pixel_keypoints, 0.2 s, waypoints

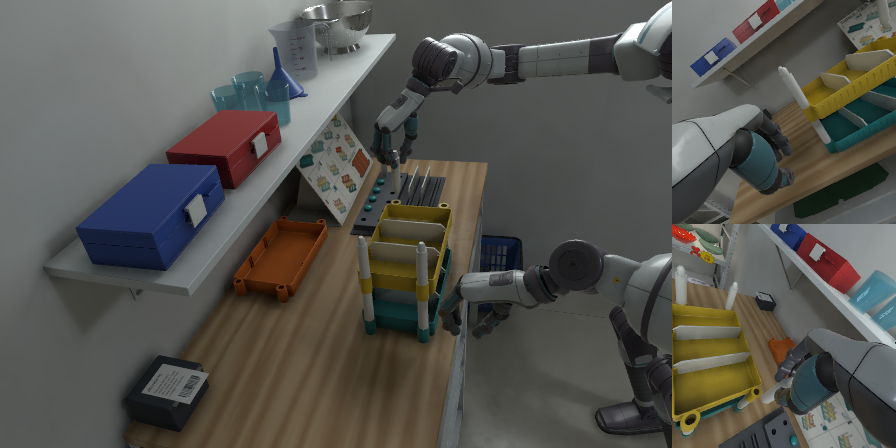R 154 -166 1297, 8 82 57, -91 29 -29, 10, tips 22 44 153, 34 73 154, 9 76 154. L 251 195 977, -16 78 61, 95 29 -13, 21, tips 21 -38 153, 33 -78 154, 9 -79 155. Base. Camera 883, -12 -82 -55

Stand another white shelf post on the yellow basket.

R559339485563405484556407486t502523491i497488496m499487495 L651585500642656500619645500t500500500i500500500m500500500 B500500500
